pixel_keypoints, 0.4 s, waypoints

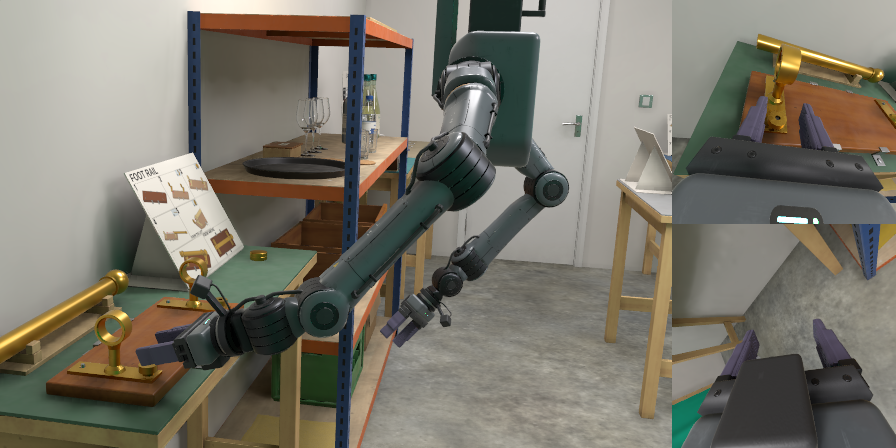R 152 303 1977, -70 71 2, 44 40 80, 79. L -283 194 1152, -90 22 38, 30 -31 90, 46. Base. Camera 1367, 3 -98 -21

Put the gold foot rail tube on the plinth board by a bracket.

R586619500548658500562674500 L390625536334632528320674529 B500500500
